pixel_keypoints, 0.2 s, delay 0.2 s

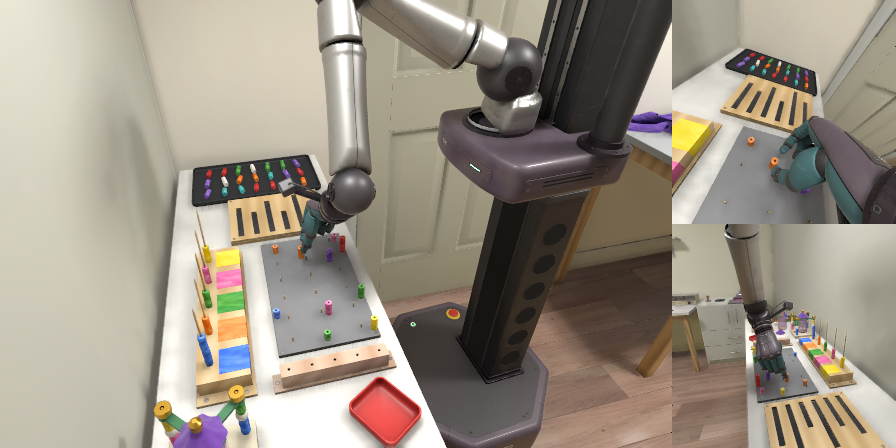R -67 37 916, -33 78 53, -9 -59 81, 11, tips 15 29 125, 15 66 126, 7 43 74, -10 40 66, -21 39 59. Base. Camera 611, -1 -81 -59

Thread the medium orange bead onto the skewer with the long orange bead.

R482469513465542515464531509t500500500i500500500m500500500r500500500l500500500 B500500500
